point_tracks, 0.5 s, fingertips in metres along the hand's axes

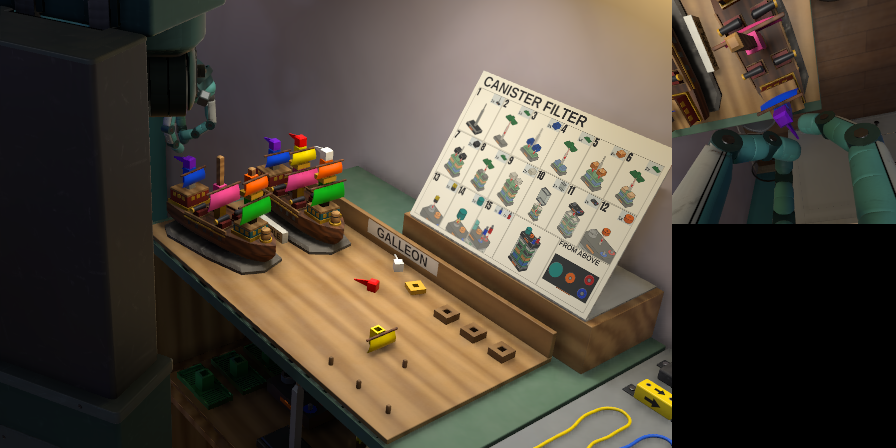R -279 -156 1737, -7 88 47, -99 -9 3, 21, tips 0 7 133, 21 12 152, -22 12 152. Base. Camera 1705, 6 -88 -48
0: (187.0, 80.2, 1.680)
1: (198.2, 141.7, 1.736)
2: (176.6, 139.7, 1.738)
3 thumb: (0.000, 0.007, 0.133)
4 index: (0.021, 0.012, 0.152)
5 middle: (-0.022, 0.012, 0.152)
base: (0.000, 0.000, 0.000)

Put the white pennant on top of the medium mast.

0: (228.1, 76.0, 1.630)
1: (245.7, 133.4, 1.704)
2: (219.1, 133.3, 1.704)
3 thumb: (0.000, 0.019, 0.122)
4 index: (0.022, 0.013, 0.153)
5 middle: (-0.021, 0.012, 0.152)
